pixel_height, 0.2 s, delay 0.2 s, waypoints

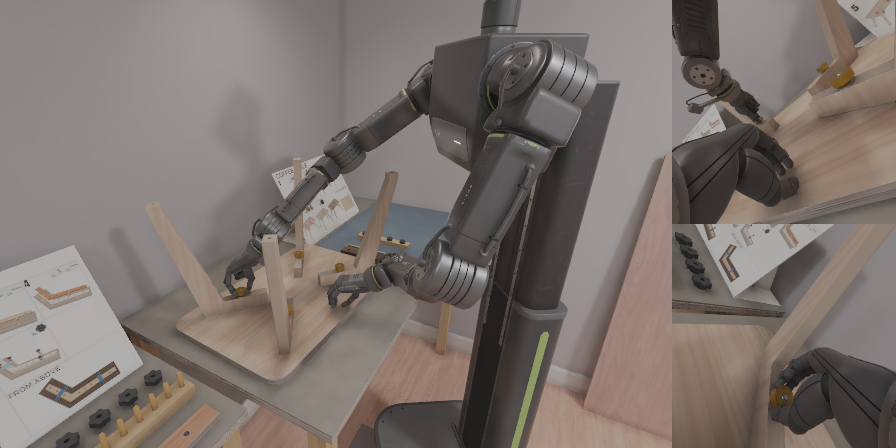R -256 536 809, 0 100 -1, -100 0 5, 19, tips 8 25 104, 20 54 104, 4 59 106, -9 36 47, -18 35 42. L 5 572 807, -33 94 9, 91 34 -22, 11, tips 13 -29 103, 17 -52 106, 3 -52 105, -11 -52 102, -23 -54 92. Base. Camera 605, 0 39 92, 100 1 0

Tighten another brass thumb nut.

R241290069500500499487t500499500i500501500m500501500r500500500l501499501 L339305023499500499527t495527502i500500500m500499500r500500500l500500500 B500500500
